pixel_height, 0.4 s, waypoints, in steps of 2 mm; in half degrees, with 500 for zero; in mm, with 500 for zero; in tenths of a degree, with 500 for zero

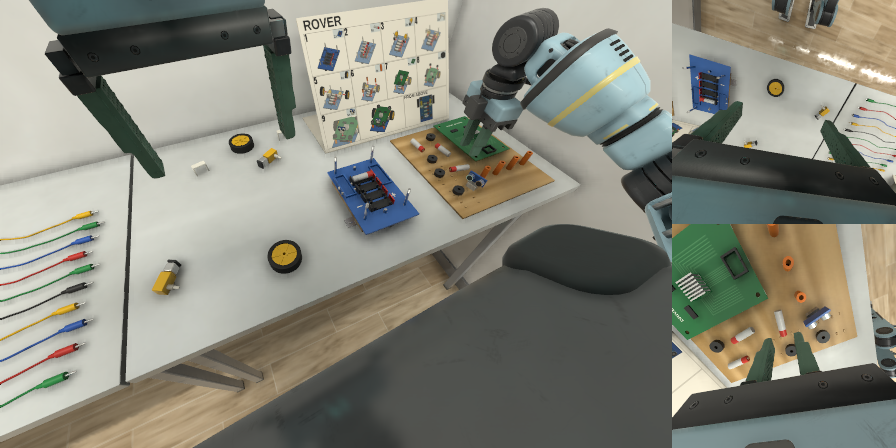R 311 362 489, 1 100 0, 22 -1 -98, 29. L -102 140 196, 0 100 0, -89 0 -46, 110. Base. Camera 1198, 0 81 59, 100 0 0

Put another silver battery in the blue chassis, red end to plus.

R459166385500501501500 L222139530 B500500500
